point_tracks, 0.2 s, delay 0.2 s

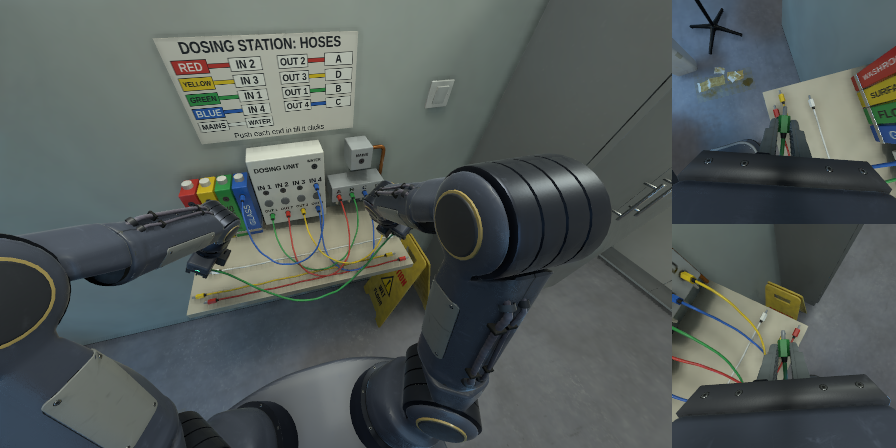R 183 22 693, 35 33 88, 71 52 -48, 16. L -352 118 601, -50 55 67, 12 -73 68, 16. Base. Camera 706, 0 -68 -73
0: (388.9, 216.2, 0.588)
1: (389.5, 227.0, 0.702)
2: (399.2, 233.1, 0.685)
10: (209.3, 245.7, 0.520)
11: (207.2, 261.5, 0.613)
12: (200.3, 273.0, 0.588)
base: (0.000, 0.000, 0.000)

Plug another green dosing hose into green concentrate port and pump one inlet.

0: (358.5, 213.6, 0.566)
1: (362.2, 225.0, 0.680)
2: (368.1, 227.6, 0.673)
10: (204.5, 232.5, 0.510)
11: (206.0, 248.4, 0.608)
12: (200.6, 254.2, 0.595)
